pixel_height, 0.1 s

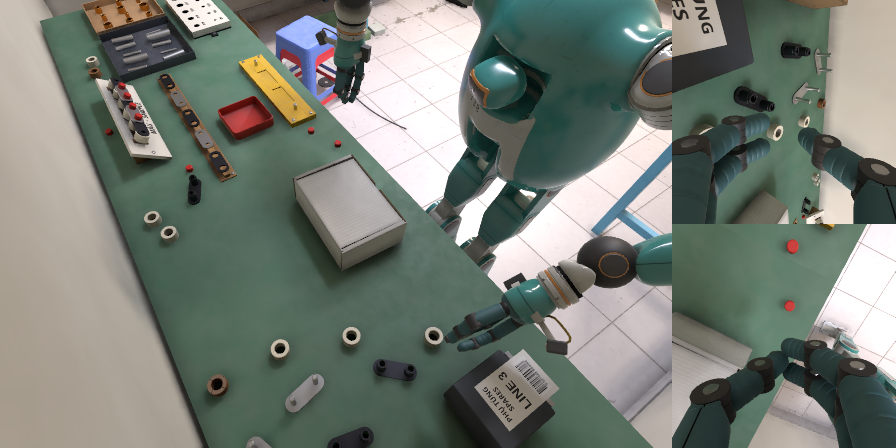R 21 582 770, -5 100 -3, 50 5 86, 0, tips 0 -5 145, 12 6 147, -12 6 147. L 193 619 214, -77 58 -25, -55 -81 -18, 22, tips 0 20 146, 12 -19 147, -12 -19 146. Base. Camera 751, 0 82 57, 100 1 0

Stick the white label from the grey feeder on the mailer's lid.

R346094170500500501500t500512494i500490496m500490496 L460335133500500500499t500500500i500500500m500499500 B485493543
